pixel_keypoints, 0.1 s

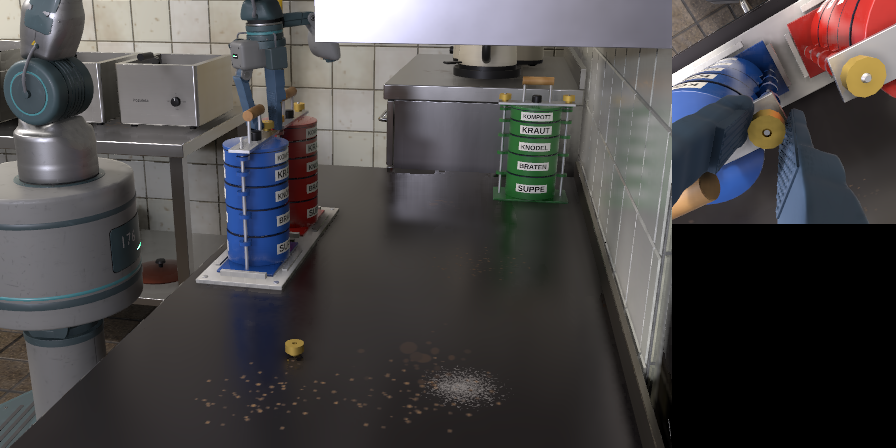R -113 -180 1392, 6 94 34, 84 -23 50, 24. Base. Camera 505, 0 -95 -32

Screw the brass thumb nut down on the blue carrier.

R430246500427351501446346499 B500500500
